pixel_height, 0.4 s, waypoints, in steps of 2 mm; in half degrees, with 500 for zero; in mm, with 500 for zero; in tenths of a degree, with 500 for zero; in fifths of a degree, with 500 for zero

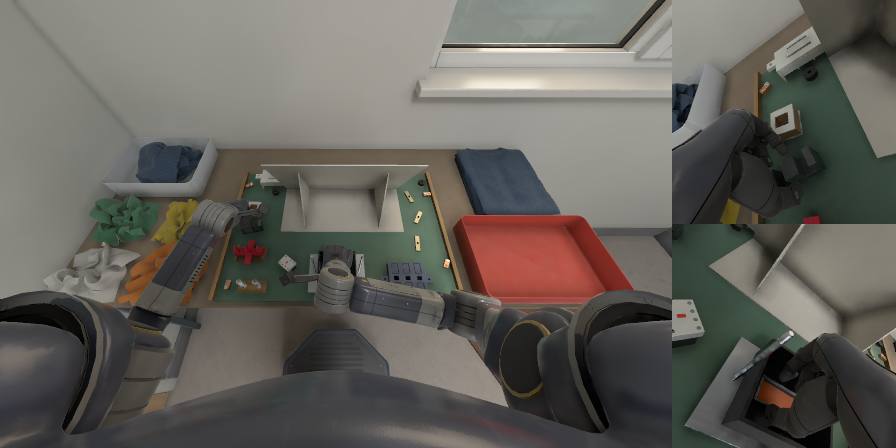R -10 627 237, 2 100 3, 4 -3 100, 18, tips 15 24 125, 16 70 126, 6 43 74, -10 40 66, -21 39 59. L -282 624 388, 0 100 0, 23 0 -97, 22, tips 15 -21 124, 15 -73 125, 6 -43 74, -10 -40 66, -21 -39 60. Base. Head 0 58. Camera 1473, 0 85 53, 100 0 0

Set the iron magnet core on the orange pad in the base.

R331267423500500500499t500500500i500500500m500500500r500500500l500500500 L249224421500499500494t500496501i500505500m500500500r500500499l500500500 B500500500
